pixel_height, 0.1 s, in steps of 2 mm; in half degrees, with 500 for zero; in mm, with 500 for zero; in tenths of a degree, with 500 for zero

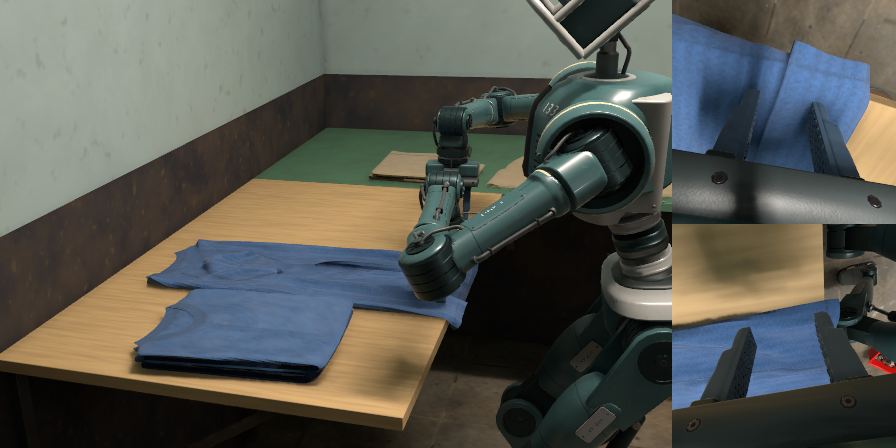R 233 590 1732, -2 100 -6, 97 1 -22, 49. L 185 661 1494, -1 100 -1, -22 -1 -98, 40. Base. Camera 1489, -1 33 94, 100 3 0

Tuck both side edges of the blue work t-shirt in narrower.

L441293411499500500500 B500500500
